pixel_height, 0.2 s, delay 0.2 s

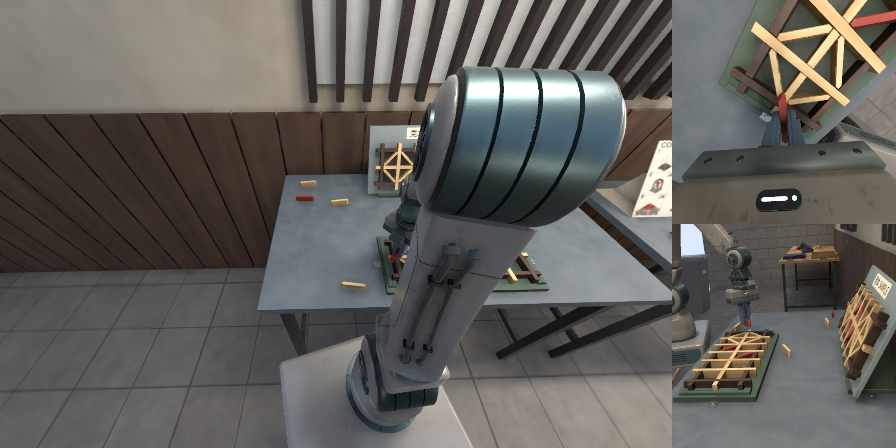R 183 543 402, 0 100 0, 68 0 -74, 9. Base. Camera 622, 0 73 69, 100 0 0

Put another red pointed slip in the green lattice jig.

R432243078500496499491 B500500500
